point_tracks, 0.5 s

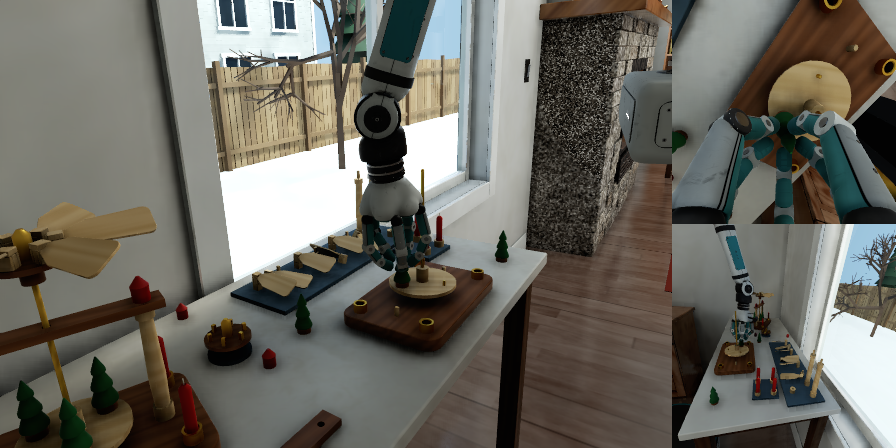R 110 61 819, 18 92 36, 61 18 -77, 25, tips 0 -21 146, 19 -6 146, 12 16 146, -11 16 146, -19 -6 146. Base. Camera 423, -5 -95 -31
0: (388.5, 193.5, 0.776)
1: (389.1, 255.2, 0.836)
2: (407.4, 261.4, 0.801)
3: (0.000, -0.021, 0.146)
4: (0.019, -0.006, 0.146)
5: (0.012, 0.016, 0.146)
6: (-0.011, 0.016, 0.146)
7: (-0.019, -0.006, 0.146)
base: (0.000, 0.000, 0.000)

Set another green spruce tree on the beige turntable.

0: (383.1, 176.0, 0.763)
1: (382.7, 239.5, 0.826)
2: (403.2, 246.2, 0.786)
3: (0.000, -0.023, 0.146)
4: (0.021, -0.007, 0.146)
5: (0.015, 0.020, 0.146)
6: (-0.013, 0.018, 0.146)
7: (-0.022, -0.007, 0.146)
